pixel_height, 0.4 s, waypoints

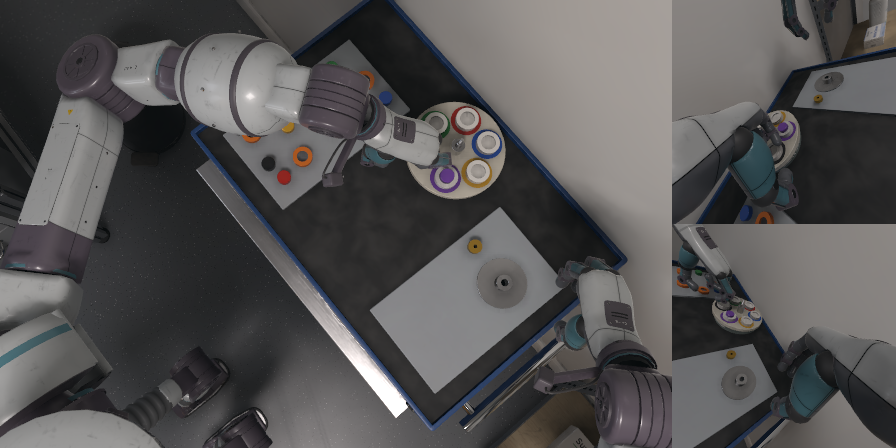R 346 886 26, 0 100 1, 27 -1 96, 46, tips 21 25 153, 34 92 155, 9 91 155. L 111 968 269, 0 100 2, -100 0 4, 28, tips 24 -25 133, 25 -91 135, 8 -54 92. Base. Camera 1042, 0 99 17, 100 0 0

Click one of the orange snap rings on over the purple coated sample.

R567305155500500500501t500500500i500500500m500500500 L344153059499518500499i500500500m500500500 B500500500
